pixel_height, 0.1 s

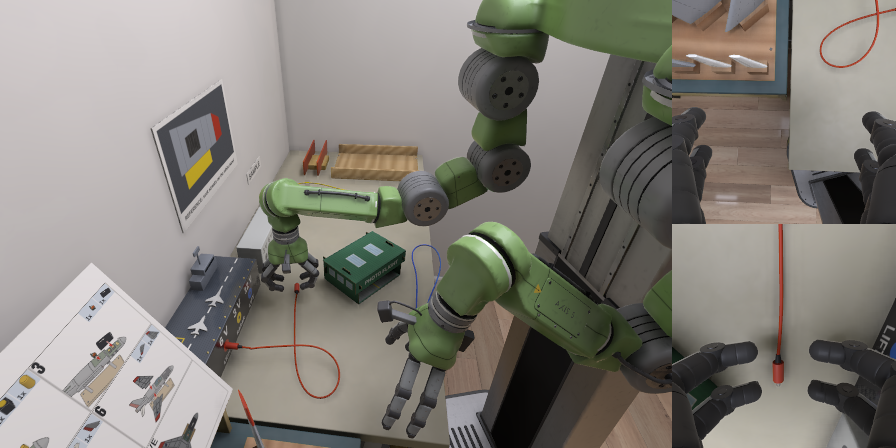R -127 680 722, 0 100 0, -100 0 -10, 38, tips 18 -27 131, 18 27 130, -18 27 131, -18 -27 131. L 87 544 365, -35 94 0, 14 5 99, 126, tips 18 74 147, 18 -74 147, -18 -74 147, -18 74 147. Base. Camera 732, -1 57 82, 100 3 0

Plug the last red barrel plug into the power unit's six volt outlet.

R295286033501504501499i500500500m500500500r500500500 L400378187500500500500 B500500500
